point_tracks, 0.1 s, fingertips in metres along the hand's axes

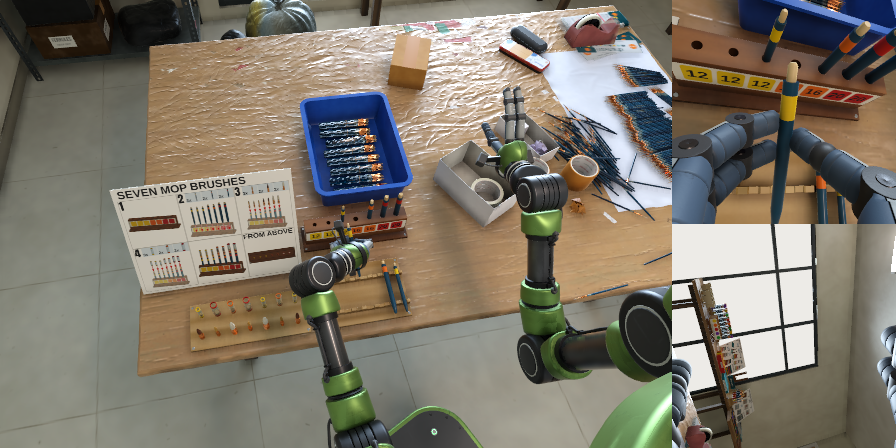R 369 -254 1050, -16 -95 27, 8 -28 -96, 126, tips 0 -75 146, 12 74 147, -12 74 147. L 40 49 1149, 9 -20 98, 97 -21 -13, 5, tips 0 12 145, 12 -10 146, -12 -10 147. Base. Camera 1912, 3 -52 -85
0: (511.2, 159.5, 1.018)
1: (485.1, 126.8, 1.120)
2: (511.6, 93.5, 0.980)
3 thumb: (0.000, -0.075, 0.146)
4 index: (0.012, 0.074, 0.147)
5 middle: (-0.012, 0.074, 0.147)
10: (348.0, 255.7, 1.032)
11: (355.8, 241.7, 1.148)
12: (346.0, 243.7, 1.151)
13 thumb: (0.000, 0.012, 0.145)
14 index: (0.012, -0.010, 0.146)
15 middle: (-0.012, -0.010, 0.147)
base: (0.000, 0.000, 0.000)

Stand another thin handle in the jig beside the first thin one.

0: (511.1, 159.5, 1.018)
1: (485.0, 126.7, 1.120)
2: (511.5, 93.5, 0.980)
10: (343.7, 255.8, 1.033)
11: (345.8, 232.9, 1.143)
12: (337.8, 234.4, 1.144)
13 thumb: (0.000, 0.002, 0.140)
14 index: (0.012, -0.002, 0.143)
15 middle: (-0.012, -0.002, 0.143)
